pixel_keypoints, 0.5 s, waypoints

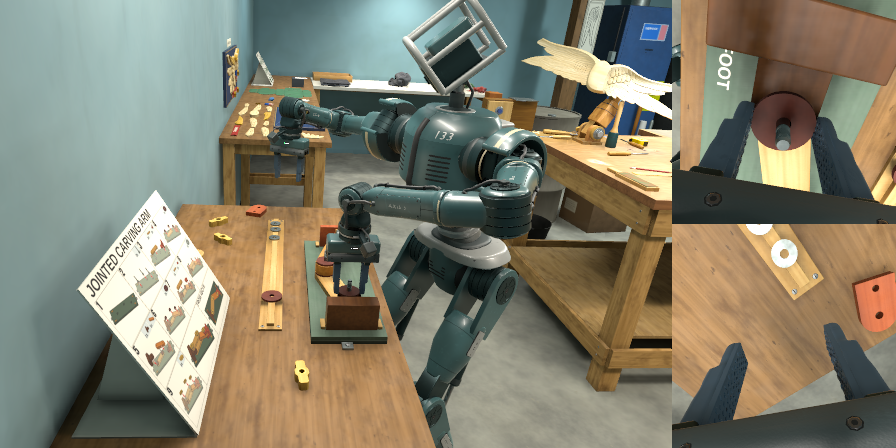R -149 -150 1586, -9 93 37, -94 -19 27, 60. L 29 140 1129, -7 92 38, -99 -3 -11, 46. Base. Camera 631, 6 -92 -38

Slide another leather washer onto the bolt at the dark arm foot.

R454370500 L517520501494593500530594501 B500500500
